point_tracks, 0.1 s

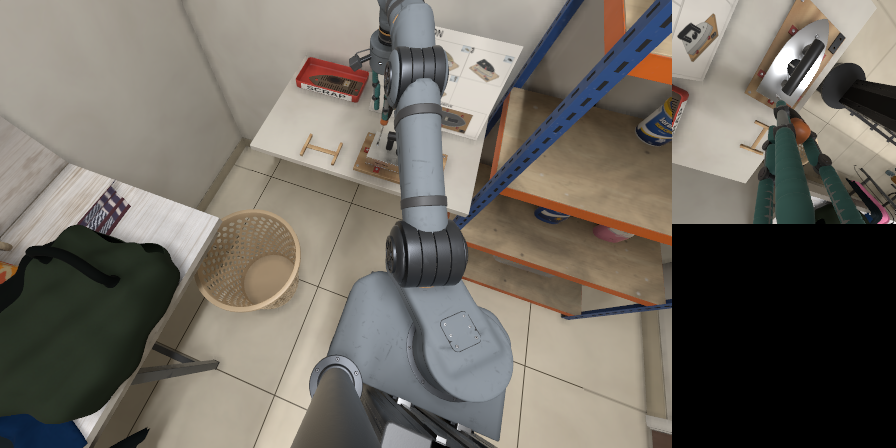R 142 -336 810, 7 43 90, 83 48 -30, 38. Base. Camera 829, 0 -40 -92
0: (388.0, 68.8, 0.702)
1: (375.3, 103.7, 0.818)
2: (392.9, 110.8, 0.801)
base: (0.000, 0.000, 0.000)

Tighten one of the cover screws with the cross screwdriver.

0: (389.4, 70.8, 0.708)
1: (379.3, 103.9, 0.825)
2: (387.3, 113.4, 0.808)
